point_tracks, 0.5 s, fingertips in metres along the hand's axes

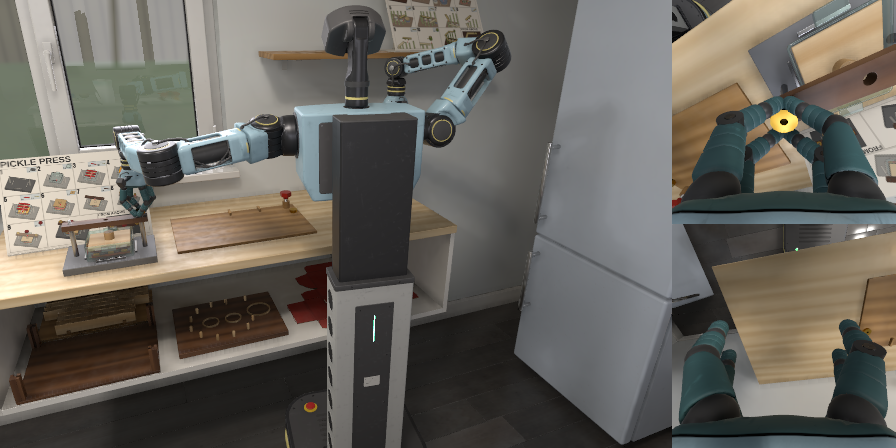R 197 -301 1621, -1 92 38, -97 8 -22, 112, tips 19 -66 131, 19 66 131, -19 66 131, -19 -66 131. L -590 -40 1434, 0 92 38, -100 -3 6, 0, tips 19 6 129, 19 -7 130, -19 -5 130, -19 4 130. Base. Camera 656, 1 -92 -38
0: (394.8, 98.3, 1.575)
1: (411.0, 133.6, 1.635)
2: (374.4, 135.2, 1.606)
3 thumb: (0.019, -0.066, 0.131)
4 index: (0.019, 0.066, 0.131)
5 middle: (-0.019, 0.066, 0.131)
6 ring: (-0.019, -0.066, 0.131)
10: (132.4, 171.0, 1.388)
11: (135.5, 209.5, 1.434)
12: (142.0, 209.6, 1.433)
13 thumb: (0.019, 0.006, 0.129)
14 index: (0.019, -0.007, 0.130)
15 middle: (-0.019, -0.005, 0.130)
16 ring: (-0.019, 0.004, 0.130)
base: (0.000, 0.000, 0.000)

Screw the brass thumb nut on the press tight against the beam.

0: (394.9, 98.3, 1.575)
1: (411.1, 133.7, 1.635)
2: (374.5, 135.2, 1.606)
10: (132.0, 170.4, 1.386)
11: (139.0, 207.8, 1.441)
12: (137.9, 210.2, 1.423)
13 thumb: (0.018, -0.001, 0.126)
14 index: (0.019, 0.006, 0.123)
15 middle: (-0.019, 0.007, 0.124)
16 ring: (-0.019, -0.009, 0.123)
